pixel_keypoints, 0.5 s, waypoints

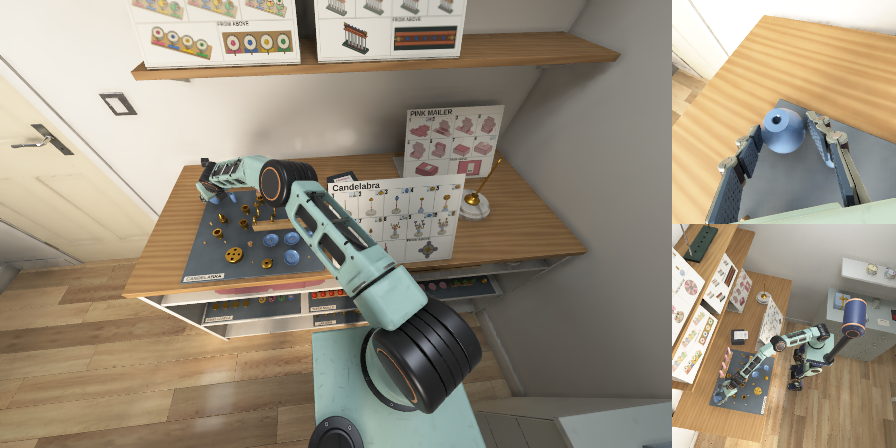R -498 -121 915, -48 8 87, 70 -57 43, 63. Base. Head -7 53. Camera 714, 0 -60 -80

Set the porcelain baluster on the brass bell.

R378445500370460505385449496 B500500500
